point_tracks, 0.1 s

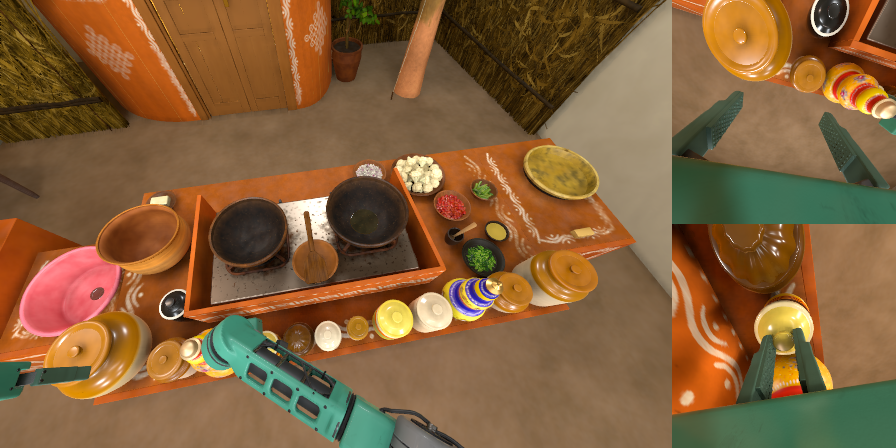R -209 348 691, 1 47 88, 18 87 -47, 24. L -531 288 444, 0 47 88, 98 -16 8, 104. Base. Camera 862, 0 -47 -88
0: (248.7, 342.8, 0.586)
1: (261.9, 336.0, 0.702)
2: (262.5, 352.7, 0.681)
10: (-43.1, 387.7, 0.338)
11: (83.2, 371.9, 0.449)
12: (10.3, 386.1, 0.439)
base: (0.000, 0.000, 0.000)

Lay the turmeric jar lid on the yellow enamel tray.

0: (247.8, 342.8, 0.579)
1: (261.4, 340.3, 0.690)
2: (261.7, 348.0, 0.681)
10: (-43.1, 387.7, 0.338)
11: (83.2, 371.8, 0.449)
12: (10.3, 386.0, 0.439)
